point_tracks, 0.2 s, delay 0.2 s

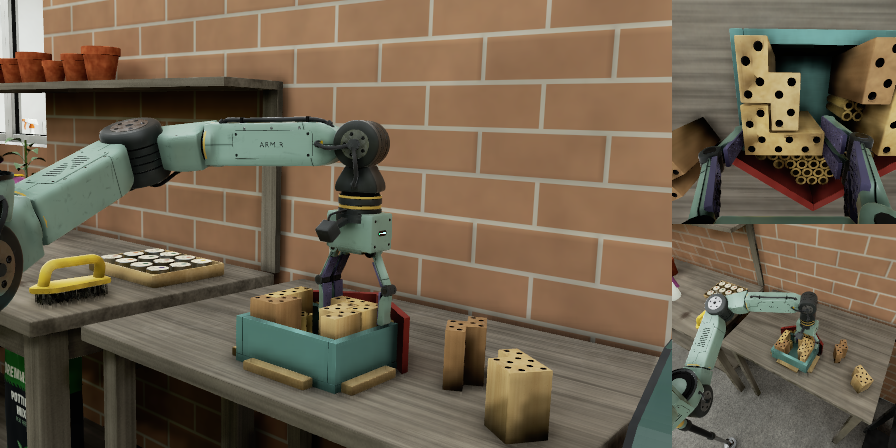R 30 128 1064, -3 99 14, -76 -11 63, 88. Base. Camera 360, 3 -99 -14
0: (358.2, 229.2, 1.047)
1: (384.8, 316.0, 1.029)
2: (328.0, 302.4, 1.098)
base: (0.000, 0.000, 0.000)

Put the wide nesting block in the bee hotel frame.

0: (358.3, 221.7, 1.046)
1: (386.5, 308.9, 1.026)
2: (326.9, 295.2, 1.098)
